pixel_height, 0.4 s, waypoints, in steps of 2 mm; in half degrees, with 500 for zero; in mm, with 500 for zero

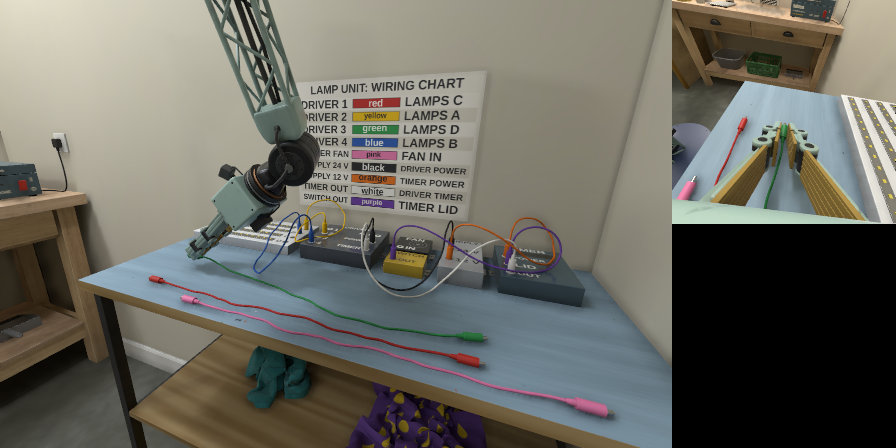R -320 264 676, -72 64 26, 34 0 94, 12. Camera 1155, 0 29 96, 100 0 0

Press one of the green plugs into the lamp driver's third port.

R220190511484499454488
